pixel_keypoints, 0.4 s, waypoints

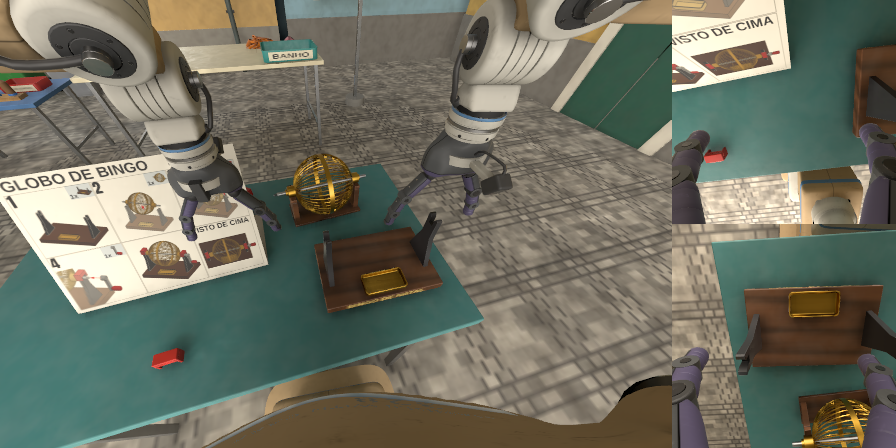R 165 -19 393, 0 65 76, -99 12 -10, 126, tips 0 -74 146, 0 74 147. L -185 10 407, 0 65 76, 99 -12 10, 126, tips 0 75 146, 0 -74 147. Base. Camera 517, 0 -65 -76

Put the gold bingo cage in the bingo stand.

R616408543627486533551500534 L373440539440509530361523531 B500500500
